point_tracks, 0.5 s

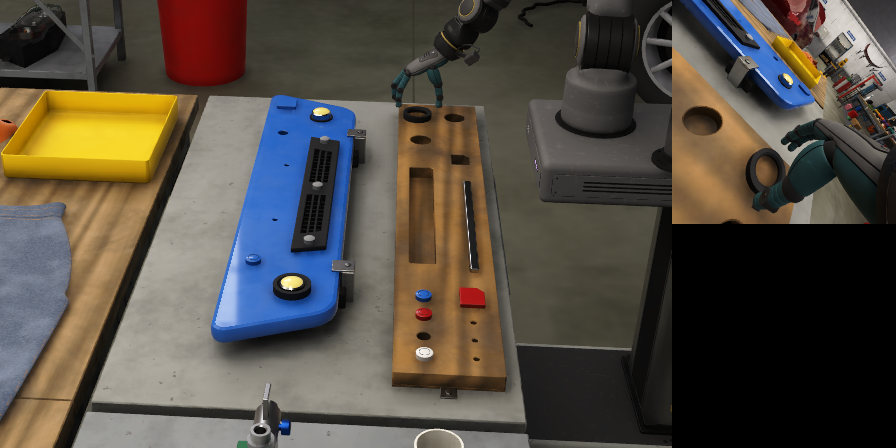R 169 -249 2288, -2 87 50, -100 -5 4, 69, tips 12 -2 105, 18 80 106, 3 80 105. Base. Camera 969, 2 -86 -50
0: (421.0, 45.4, 2.228)
1: (439.5, 101.8, 2.286)
2: (395.9, 100.0, 2.290)
3: (0.012, -0.002, 0.105)
4: (0.018, 0.080, 0.106)
5: (0.003, 0.080, 0.105)
base: (0.000, 0.000, 0.000)

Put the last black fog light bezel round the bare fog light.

0: (419.7, 54.6, 2.239)
1: (438.1, 110.5, 2.297)
2: (394.7, 108.7, 2.301)
3: (0.013, -0.002, 0.105)
5: (0.003, 0.081, 0.106)
